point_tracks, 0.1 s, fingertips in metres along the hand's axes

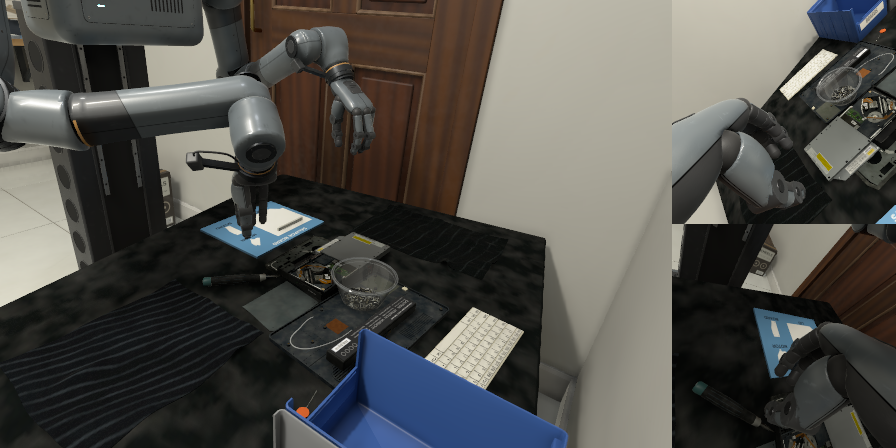R -165 0 741, -7 90 44, -23 -44 87, 30, tips 17 23 123, 26 70 125, 6 70 125, -15 70 121. L 27 -178 900, -8 89 45, -68 -37 63, 40, tips 17 -18 124, 26 -75 125, 6 -75 125, -13 -40 67. Base. Camera 960, 7 -90 -44
0: (243.2, 160.0, 0.689)
1: (246.0, 229.3, 0.720)
2: (244.8, 217.2, 0.763)
3 thumb: (0.017, 0.023, 0.123)
4 index: (0.026, 0.070, 0.125)
5 middle: (0.006, 0.070, 0.125)
6 ring: (-0.015, 0.070, 0.121)
10: (352.2, 86.8, 0.846)
11: (337.7, 139.6, 0.919)
12: (356.7, 146.4, 0.881)
13 thumb: (0.017, -0.018, 0.124)
14 index: (0.026, -0.075, 0.125)
15 middle: (0.006, -0.075, 0.125)
16 ring: (-0.013, -0.040, 0.067)
base: (0.000, 0.000, 0.000)

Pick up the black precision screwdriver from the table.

0: (242.7, 159.5, 0.689)
1: (245.6, 228.8, 0.720)
2: (244.5, 216.8, 0.763)
3 thumb: (0.017, 0.022, 0.124)
4 index: (0.025, 0.070, 0.125)
10: (351.8, 86.4, 0.847)
11: (337.5, 139.3, 0.919)
12: (356.3, 146.0, 0.881)
base: (0.022, 0.000, 0.008)
